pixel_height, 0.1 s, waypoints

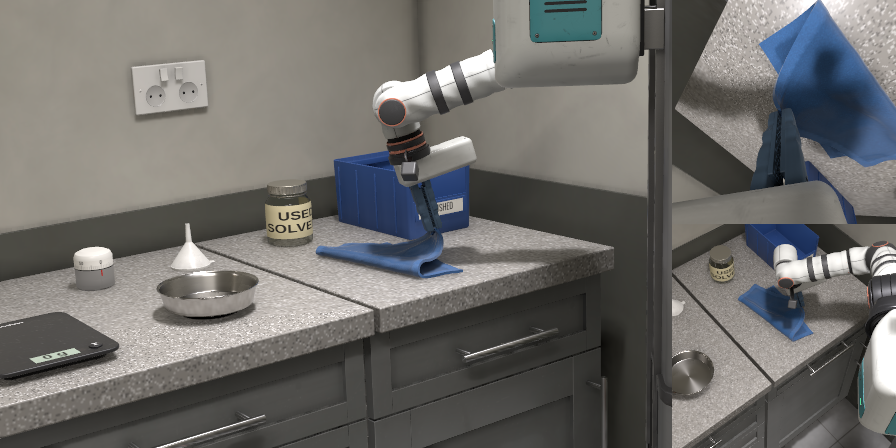R 135 408 1807, 26 97 2, -95 25 -20, 3. Camera 476, -1 22 98, 100 5 0

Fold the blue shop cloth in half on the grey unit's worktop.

R434227062499516498497
